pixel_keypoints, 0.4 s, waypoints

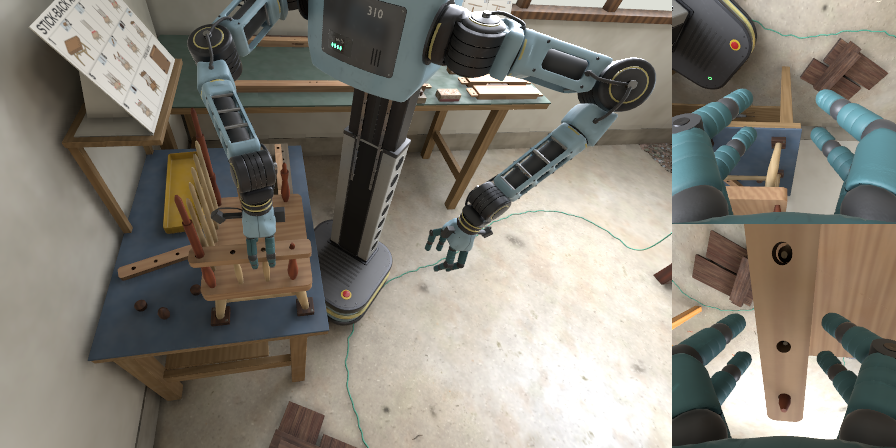R -166 58 759, -7 70 71, -16 -72 68, 60, tips 19 -38 131, 19 38 131, -19 38 131, -19 -38 131. L 279 89 906, -29 63 72, 18 77 -61, 50, tips 19 33 131, 19 -33 131, -19 -33 131, -19 33 131. Base. Camera 1595, 9 -63 -77

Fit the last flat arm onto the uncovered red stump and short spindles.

R407364453404455454419418464t500500500i500500500m500500500r500500500 L626507500605562503596534497t500500500i500500500m500500500r500500500 B500500500
